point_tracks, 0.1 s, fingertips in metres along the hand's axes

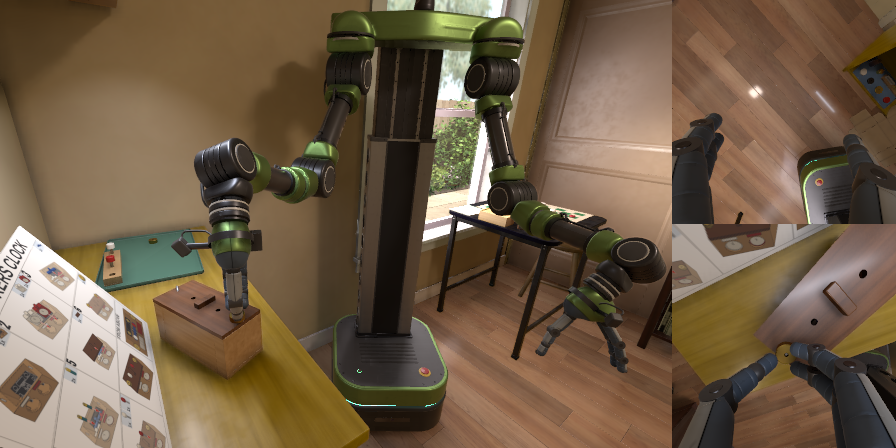R -167 138 535, -4 94 35, -29 -35 89, 13, tips 0 -16 146, 12 15 147, -12 14 146. L 532 288 694, -9 99 12, -97 -11 21, 126, tips 0 75 145, 12 -74 147, -12 -74 147. Base. Camera 1258, 3 -94 -34
0: (230.5, 239.6, 0.493)
1: (236.2, 310.7, 0.521)
2: (235.9, 299.5, 0.550)
3 thumb: (0.000, -0.016, 0.146)
4 index: (0.012, 0.015, 0.147)
5 middle: (-0.012, 0.014, 0.146)
10: (588.6, 302.3, 0.680)
11: (541.6, 348.5, 0.710)
12: (617.3, 361.6, 0.679)
13 thumb: (0.000, 0.075, 0.145)
14 index: (0.012, -0.074, 0.147)
15 middle: (-0.012, -0.074, 0.147)
base: (0.000, 0.000, 0.000)

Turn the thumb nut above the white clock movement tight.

0: (230.1, 238.9, 0.493)
1: (241.9, 308.5, 0.525)
2: (230.1, 300.8, 0.544)
3 thumb: (0.000, -0.016, 0.145)
5 middle: (-0.012, 0.014, 0.147)
10: (588.4, 302.2, 0.680)
11: (541.4, 348.5, 0.710)
12: (617.1, 361.6, 0.679)
